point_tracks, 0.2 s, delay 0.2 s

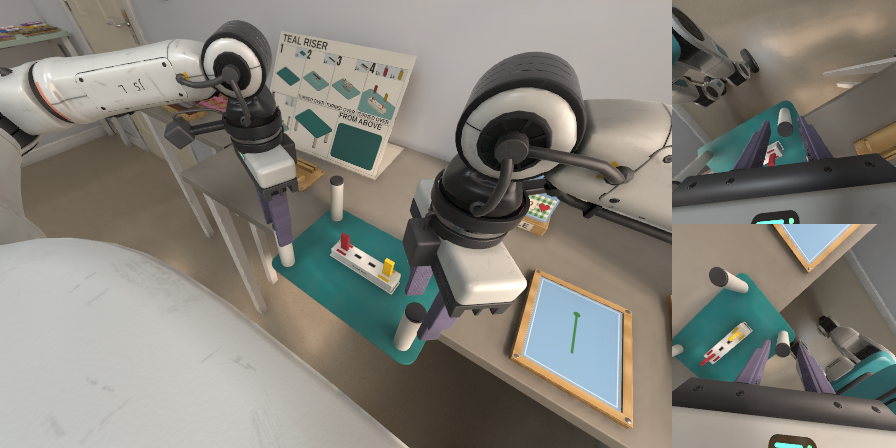R 112 111 360, 0 68 73, 8 73 -68, 50. L -101 5 477, 0 68 73, -51 -63 59, 50. Base. Camera 459, 0 -68 -73
0: (448.3, 252.2, 0.272)
1: (413.6, 284.2, 0.383)
2: (429.1, 334.7, 0.336)
10: (263.7, 168.8, 0.389)
11: (269.6, 213.6, 0.498)
12: (285.1, 239.3, 0.457)
base: (0.000, 0.000, 0.000)

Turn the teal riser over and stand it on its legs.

0: (548.7, 274.2, 0.220)
1: (474.6, 304.0, 0.332)
2: (503.3, 367.0, 0.284)
10: (254.2, 126.1, 0.343)
11: (262.9, 185.8, 0.451)
12: (279.6, 211.7, 0.410)
